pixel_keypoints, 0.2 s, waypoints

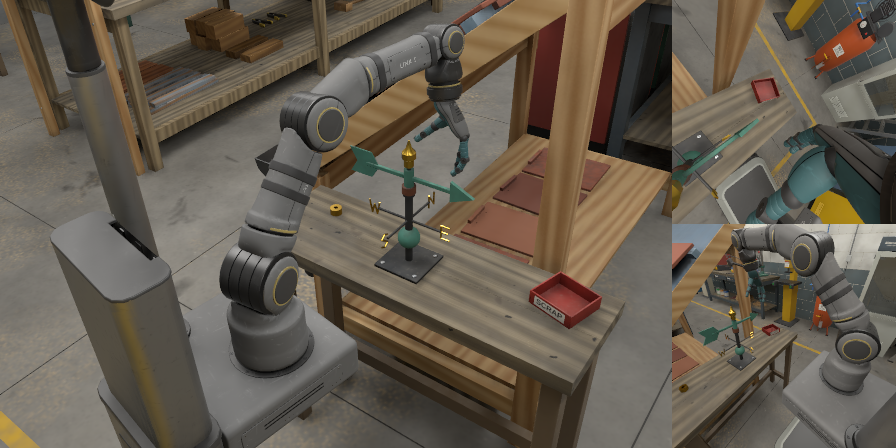R 199 -138 1303, -40 66 63, 72 66 -23, 81, tips 13 -10 103, 18 89 104, 3 90 105. Base. Camera 1758, -6 -81 -58

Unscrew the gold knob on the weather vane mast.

R601283528566350529607380516i500500500 B500500500
